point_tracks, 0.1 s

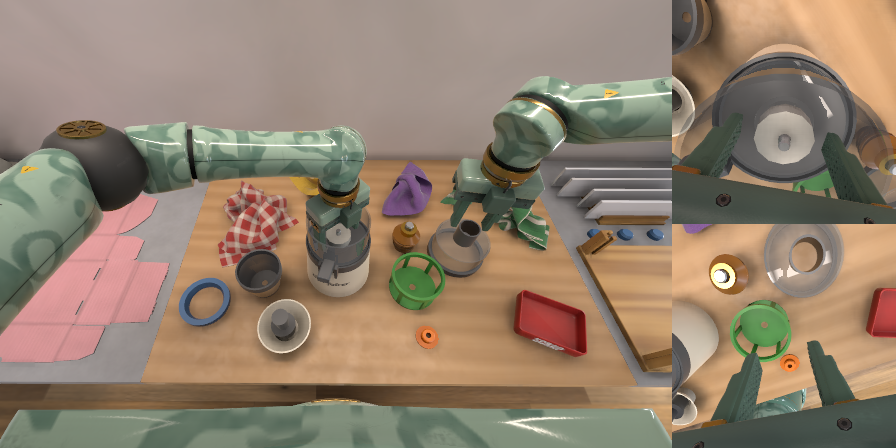R 240 -5 524, 0 58 81, 99 14 -9, 44. L 4 18 605, 0 58 81, 79 -50 36, 75. Base. Head 0 54. Camera 662, 0 -58 -81
0: (501.6, 171.1, 0.426)
1: (451.8, 217.5, 0.527)
2: (488.7, 222.5, 0.521)
10: (337.5, 193.2, 0.507)
11: (354.7, 220.4, 0.622)
12: (318.3, 244.0, 0.588)
base: (0.000, 0.000, 0.000)
head: (-0.002, 0.950)

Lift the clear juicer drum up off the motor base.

0: (501.5, 171.1, 0.426)
1: (451.8, 217.5, 0.527)
2: (488.7, 222.5, 0.521)
10: (338.3, 185.3, 0.488)
11: (357.5, 213.8, 0.605)
12: (316.4, 240.1, 0.568)
